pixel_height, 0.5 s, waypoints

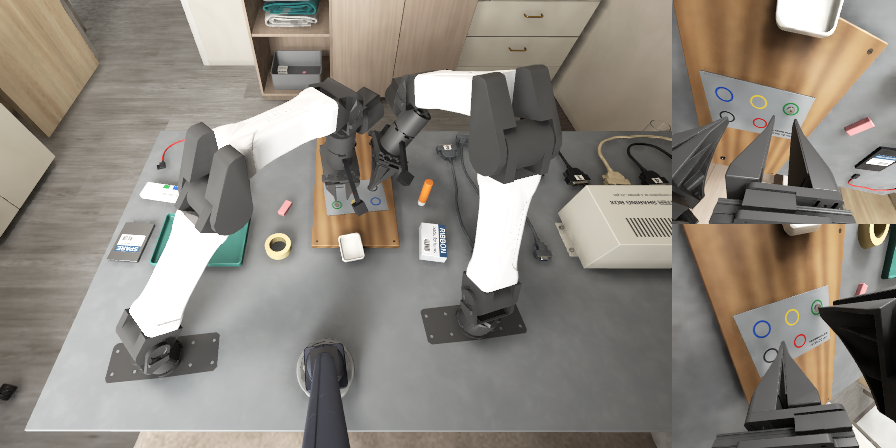R 87 581 490, -48 87 -10, -87 -49 -9, 0. L 13 576 455, -2 98 20, -99 1 -15, 24. Camera 632, 0 84 55, 100 0 0

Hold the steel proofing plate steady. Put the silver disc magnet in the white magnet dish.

R371185051 L341196053500500500500
